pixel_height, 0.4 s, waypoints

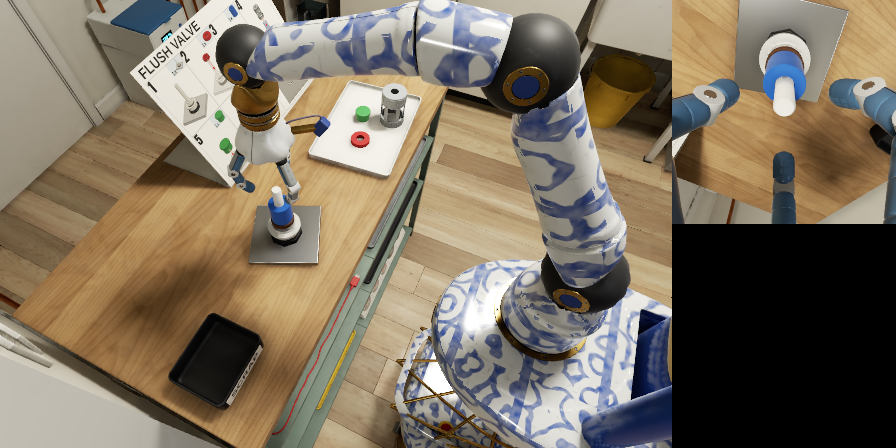R -122 582 467, -1 100 0, -34 0 -94, 69, tips 0 -42 146, 37 21 146, -37 21 146. Base. Camera 761, -2 84 54, 100 3 0

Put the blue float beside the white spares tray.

R277199126500500500487t500507500i493496500m507497500 B500500500
